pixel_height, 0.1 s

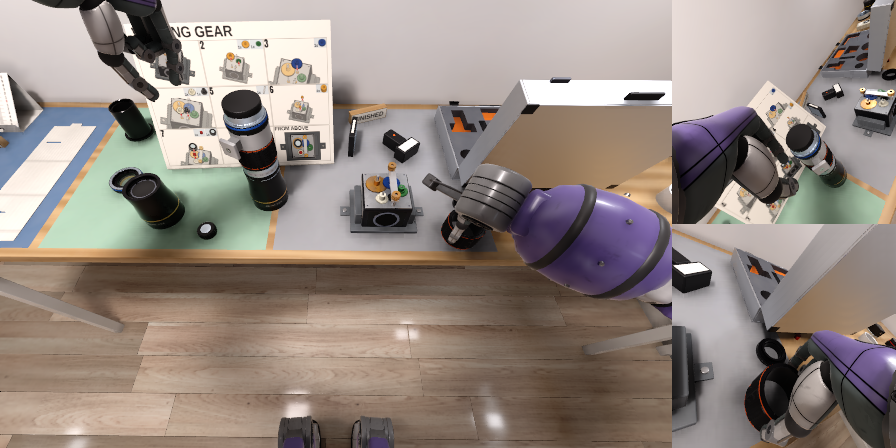R 262 478 307, 0 100 0, 71 0 70, 47, tips 15 4 125, 15 87 126, 6 45 63, -10 42 56. L -220 200 342, 0 100 0, -50 0 -87, 11, tips 15 -28 124, 15 -65 126, 6 -44 74, -10 -40 66. Base. Head 0 57. Camera 523, 0 84 54, 100 0 0

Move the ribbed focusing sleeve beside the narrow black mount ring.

R462226036500500500485t501512500i501488500m500500500r500499500 L161081323500500500501t500501500i500500500m500500500r500500500 B500500500 E500500
